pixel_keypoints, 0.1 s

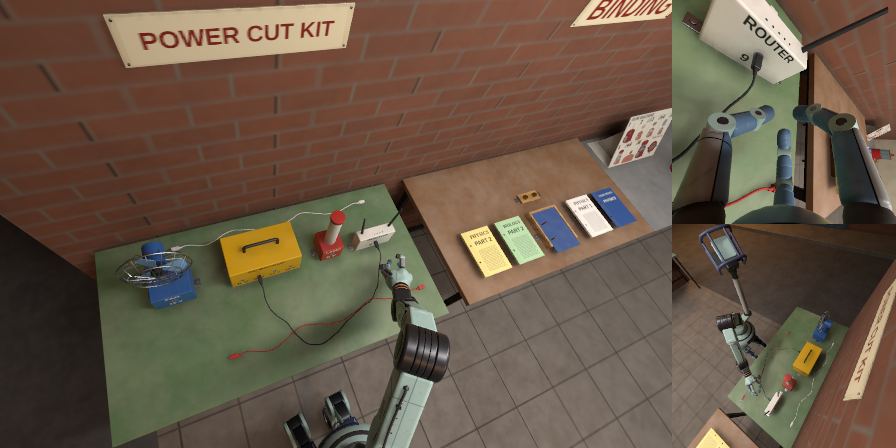R 228 143 1281, 5 -52 85, 97 -19 -17, 26, tips 0 -21 146, 18 10 146, -18 11 146. Base. Camera 1256, 17 -46 -87

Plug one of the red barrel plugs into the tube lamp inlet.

R562591493556561496570561492t500500500i500500500m501500499 B500500500
